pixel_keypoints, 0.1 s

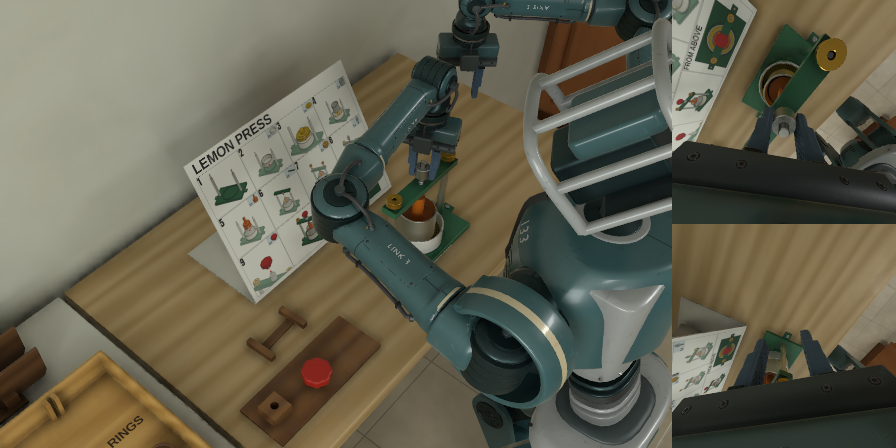R 250 -266 1539, -1 69 73, 100 1 0, 42. L 162 -101 1436, -1 68 73, 95 24 -21, 27. Base. Camera 2033, 1 -68 -73

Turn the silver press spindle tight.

R631223500 L591344499601423499569414500 B500500500
